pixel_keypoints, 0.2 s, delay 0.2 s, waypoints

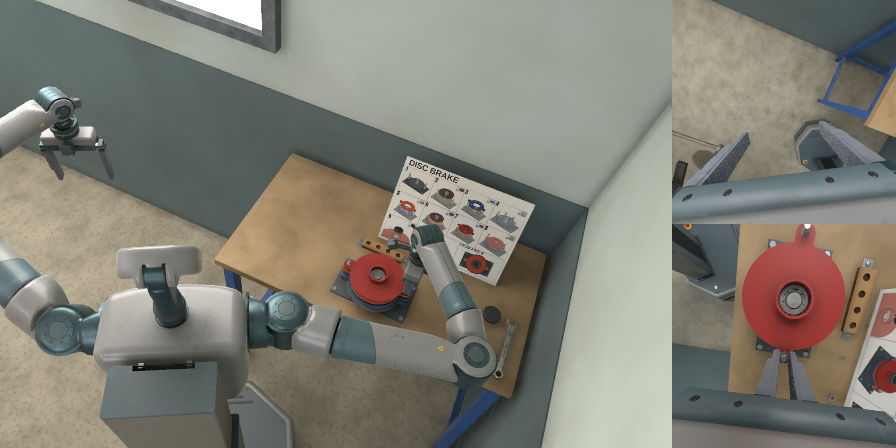R 219 192 1561, -8 60 80, 40 -71 57, 16. L -725 -144 1497, -8 60 80, 99 -2 12, 128. Base. Camera 1442, 8 -59 -80

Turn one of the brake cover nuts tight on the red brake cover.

R579561500567593506575592495 L238380500277424500224425500 B500501500
